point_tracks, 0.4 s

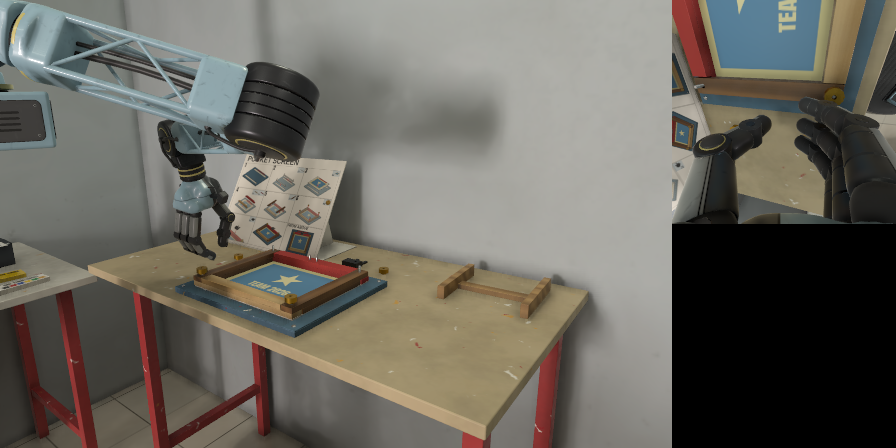R -306 50 1202, 14 90 42, -64 40 -65, 34, tips 0 -29 176, 30 27 178, 0 28 178, -30 27 178. Camera 433, -2 -97 -25
0: (198.9, 198.5, 1.152)
1: (219.9, 238.5, 1.219)
2: (202.4, 247.8, 1.184)
3: (0.000, -0.029, 0.176)
4: (0.030, 0.027, 0.178)
5: (0.000, 0.028, 0.178)
6: (-0.030, 0.027, 0.178)

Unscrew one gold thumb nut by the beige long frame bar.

0: (198.5, 199.0, 1.135)
1: (218.4, 244.6, 1.181)
2: (195.8, 248.3, 1.170)
3: (0.000, -0.030, 0.176)
5: (0.000, 0.027, 0.178)
